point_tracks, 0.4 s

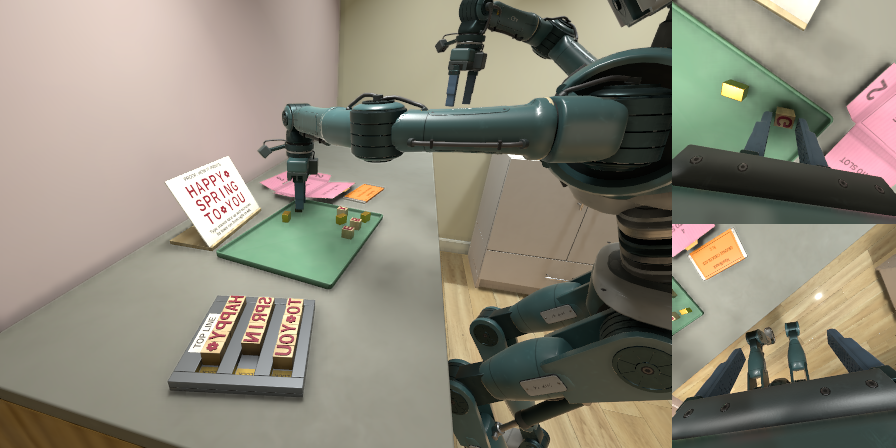R 333 -334 859, -3 90 43, 64 -31 70, 110. L -92 -59 826, -3 90 44, 2 -44 90, 33. Base. Camera 338, 3 -90 -43
0: (467.3, 49.1, 0.807)
1: (448.6, 100.7, 0.814)
2: (466.4, 98.6, 0.905)
10: (298.6, 154.6, 0.774)
11: (300.8, 196.7, 0.850)
12: (298.3, 204.3, 0.802)
base: (0.000, 0.000, 0.000)

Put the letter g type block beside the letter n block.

0: (467.4, 49.1, 0.807)
1: (448.6, 100.6, 0.814)
2: (466.5, 98.6, 0.905)
10: (298.8, 155.3, 0.775)
11: (300.5, 198.8, 0.841)
12: (299.0, 203.4, 0.813)
